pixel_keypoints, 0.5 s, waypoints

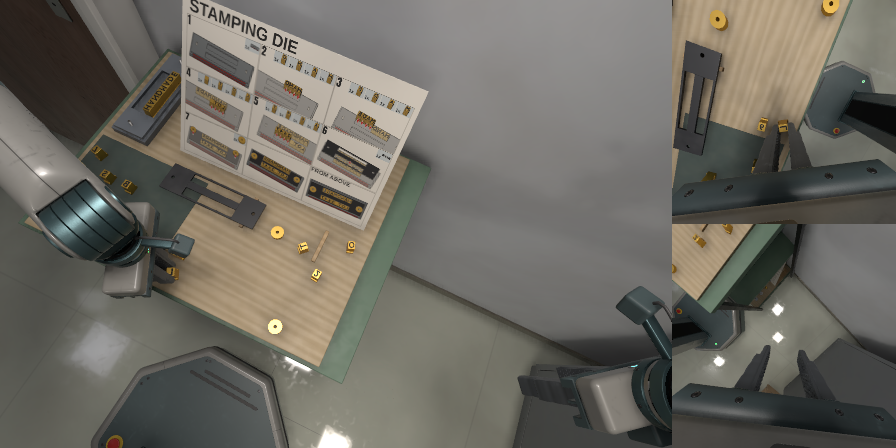R 291 216 501, -11 33 94, 98 -13 16, 50. L -302 85 650, -10 34 93, 6 94 -34, 15. Base. Camera 717, 10 -34 -94

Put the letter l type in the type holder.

R782744500 L284474442314520457318504450 B500500500
